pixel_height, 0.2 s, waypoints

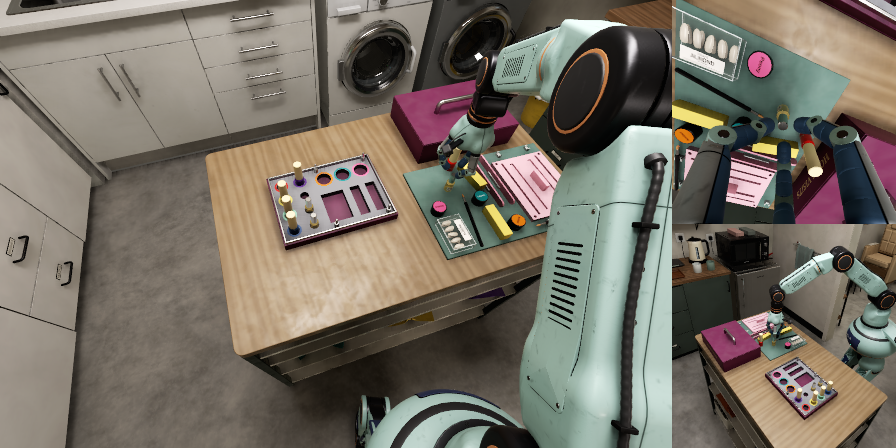R 301 599 530, -1 100 0, -16 0 99, 26, tips 0 -21 147, 19 11 147, -18 10 147. Base. Head 7 59. Camera 701, 0 85 52, 100 0 0

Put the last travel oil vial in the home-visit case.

R458166102500500499499i499499499m500500500 B500500500
